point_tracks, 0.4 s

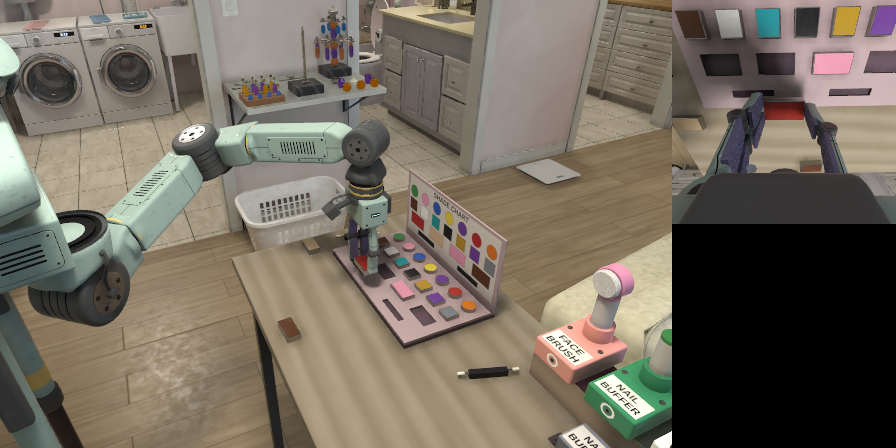R 60 67 997, 3 86 52, 37 47 -80, 51. Base. Camera 1492, -3 -85 -52
0: (364.8, 204.3, 0.936)
1: (357.4, 247.3, 1.026)
2: (372.2, 265.7, 0.969)
base: (0.000, 0.000, 0.000)

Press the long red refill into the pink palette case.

0: (368.0, 189.5, 1.006)
1: (361.7, 232.0, 1.092)
2: (373.5, 245.6, 1.045)
